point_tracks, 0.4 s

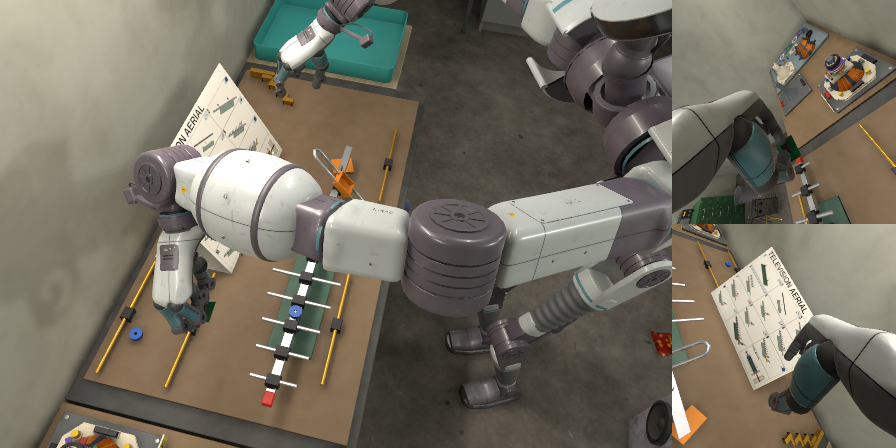R -88 -331 1300, -10 47 88, -93 27 -25, 42, tips 21 15 153, 22 101 154, 8 54 93. L -227 151 930, 29 61 73, 16 -79 59, 4, tips 24 -39 134, 27 -71 136, 9 -56 79. Base. Camera 1119, 5 -59 -80
0: (300.7, 47.9, 1.194)
1: (310.7, 82.8, 1.307)
2: (286.1, 88.2, 1.292)
3: (0.021, 0.015, 0.153)
4: (0.022, 0.101, 0.154)
5: (0.008, 0.054, 0.093)
10: (166.7, 272.8, 0.842)
11: (205.3, 304.5, 0.937)
12: (201.0, 317.0, 0.923)
13: (0.024, -0.039, 0.134)
14: (0.027, -0.071, 0.136)
15: (0.009, -0.056, 0.079)
base: (0.000, 0.000, 0.000)

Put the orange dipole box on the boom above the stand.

0: (319.9, 72.7, 1.151)
1: (322.7, 103.1, 1.269)
2: (301.2, 113.5, 1.244)
5: (0.008, 0.054, 0.092)
10: (167.0, 273.0, 0.843)
11: (205.2, 305.7, 0.937)
12: (201.7, 316.0, 0.925)
13: (0.025, -0.045, 0.131)
14: (0.028, -0.066, 0.134)
